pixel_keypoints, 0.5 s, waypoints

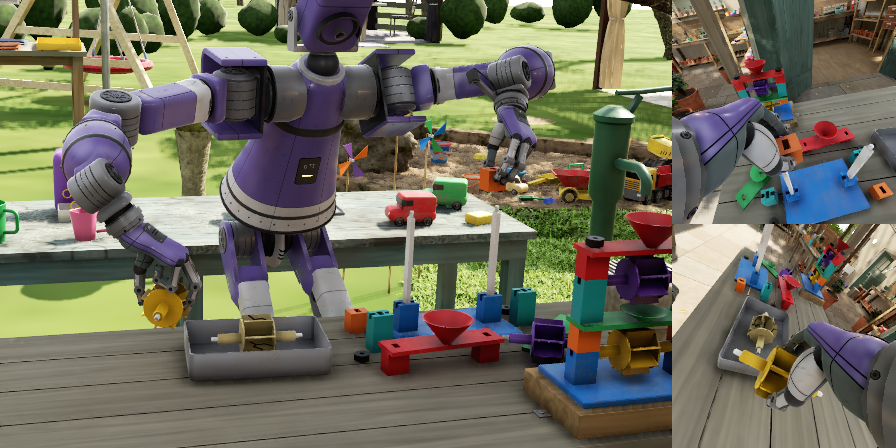R -281 125 1600, -3 95 31, 100 5 -6, 57, tips 15 7 124, 24 82 125, 6 75 125, -10 43 56. L 299 -93 1811, -40 92 5, -45 -24 86, 25, tips 15 -27 124, 24 -66 125, 6 -67 125, -10 -43 55. Base. Camera 665, 4 -97 -25

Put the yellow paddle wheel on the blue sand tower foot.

R328510500313610499349613500t500521499i499489499m500492498r500500500 L683337500652422496661427503t503480494i499510498m500509497r500500500 B496574467
